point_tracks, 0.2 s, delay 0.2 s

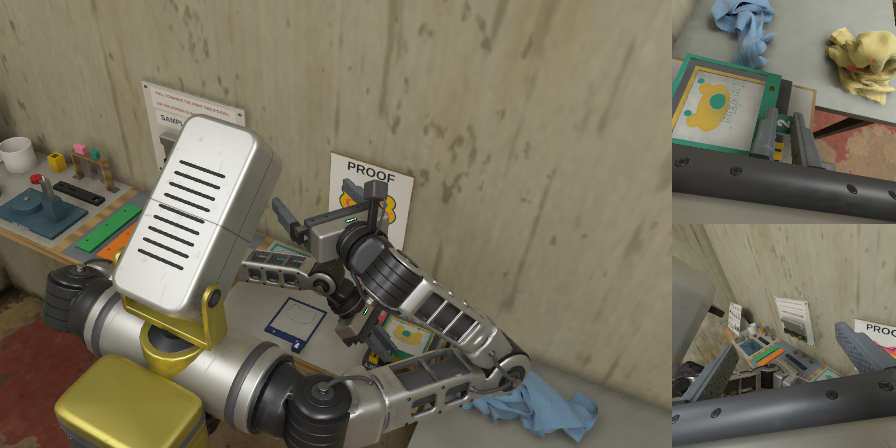R -32 -41 863, -49 -52 70, 87 -26 41, 110. L 107 262 1172, 60 76 24, -44 56 -70, 16. Camera 1026, 4 -76 -64
0: (354.3, 238.9, 0.779)
1: (274.4, 206.7, 0.836)
2: (350.5, 185.6, 0.890)
10: (352.3, 308.1, 1.143)
11: (383.7, 356.8, 1.159)
12: (390.2, 344.1, 1.185)

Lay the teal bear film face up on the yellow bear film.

10: (351.9, 309.6, 1.149)
11: (383.7, 357.0, 1.167)
12: (389.2, 346.4, 1.188)
